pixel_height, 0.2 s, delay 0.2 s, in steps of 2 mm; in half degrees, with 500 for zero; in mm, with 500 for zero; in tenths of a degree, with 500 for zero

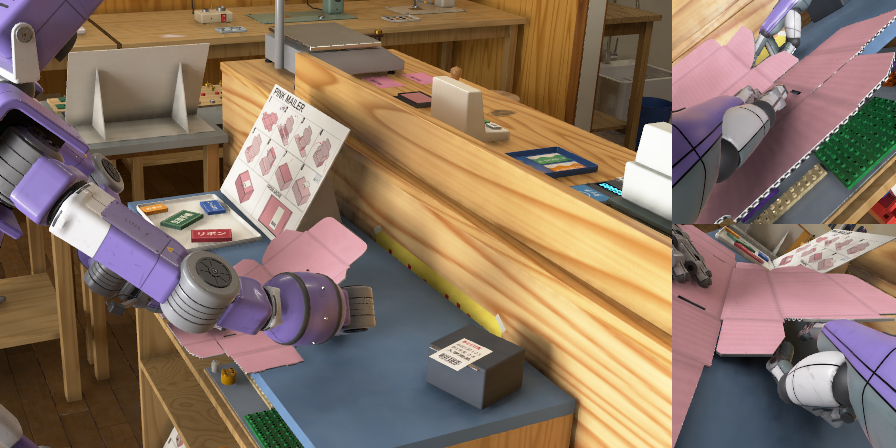R 10 889 1617, -5 95 32, -14 -32 94, 0, tips 41 81 90, 22 135 105, 6 38 67, -9 35 62. L -229 914 1642, 30 95 5, -94 31 -17, 31, tips 55 -104 74, 27 -143 94, 4 -156 99, -18 -146 95. Base. Camera 1670, 1 37 93, 100 -3 0

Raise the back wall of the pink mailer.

R323334398500494500500t500500500i507514484m500500500r500500500 L199347376499501504485t500501501i501502502m501509510r500504505 B500500500
